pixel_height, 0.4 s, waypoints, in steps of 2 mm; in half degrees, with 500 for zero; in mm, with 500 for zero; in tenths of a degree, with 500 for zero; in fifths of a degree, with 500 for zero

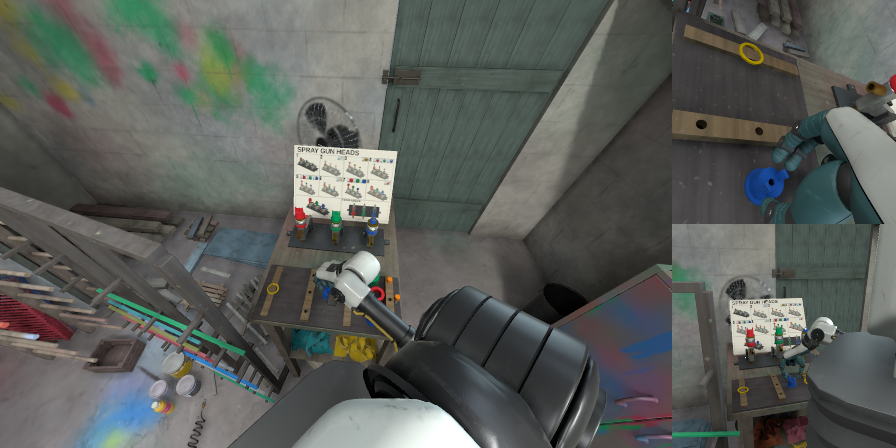R -26 684 374, 0 100 0, -80 0 60, 33, tips 15 23 124, 24 70 125, 6 71 126, -10 40 66, -21 39 60. Base. Head -40 45. Camera 1538, 0 71 70, 100 0 0

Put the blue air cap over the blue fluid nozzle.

R327291416500500500499t500500500i500500500m500500500r500500500l500500500 B500500500
